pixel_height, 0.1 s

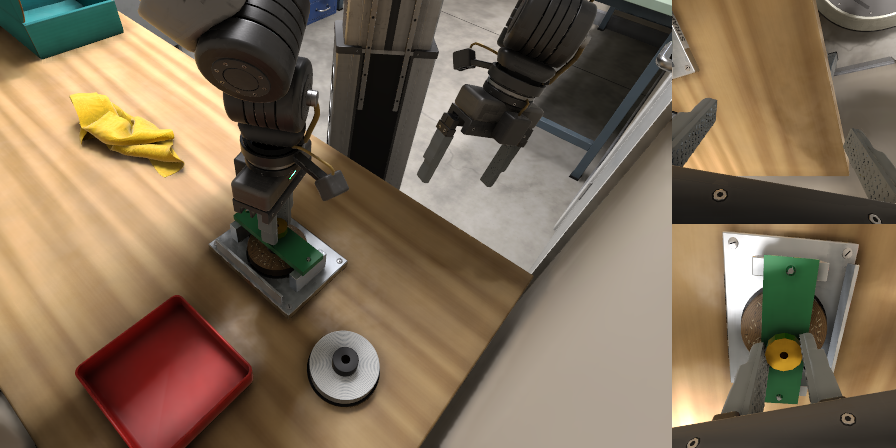R -47 440 358, 0 100 0, -40 0 -92, 28. L 208 397 434, -23 95 -19, 92 28 28, 110. Camera 514, 6 77 64, 100 -8 0

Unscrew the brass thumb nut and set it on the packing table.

R276225074500444500490 L458174117
